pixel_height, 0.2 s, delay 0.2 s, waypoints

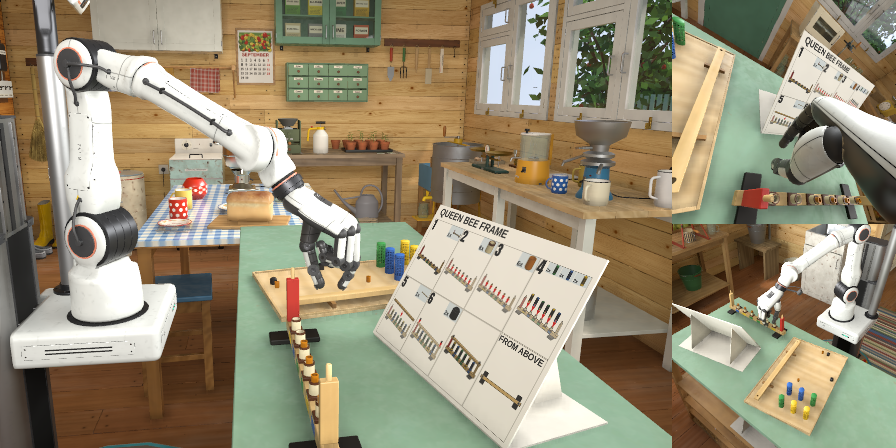R -7 359 1038, 0 100 -2, 99 0 -14, 11, tips 21 44 177, 22 89 178, 9 63 104, -14 57 93, -30 55 84. Base. Camera 486, 0 23 97, 100 -1 0

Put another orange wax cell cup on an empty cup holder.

R344264127501500499499t500499500i500500500m500500500r500500499l500500500 B501501501
